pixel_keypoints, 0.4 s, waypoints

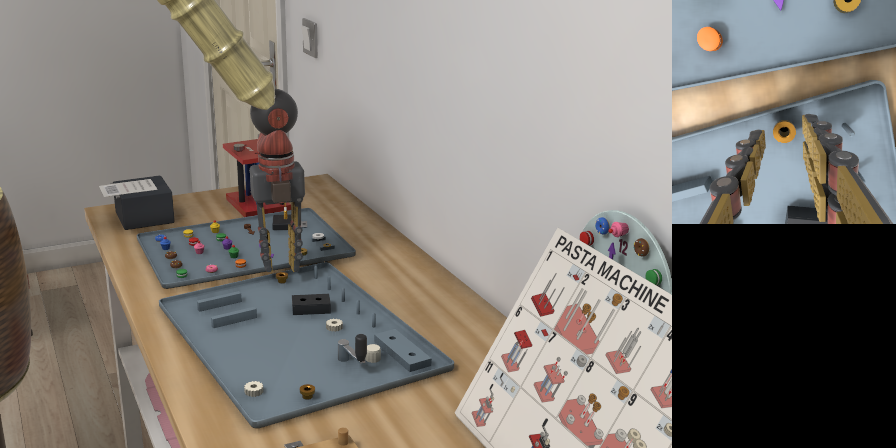R -102 64 1714, 2 93 37, 97 -11 21, 35. Base. Camera 745, -1 -93 -37

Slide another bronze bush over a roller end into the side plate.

R442472504 B500500500
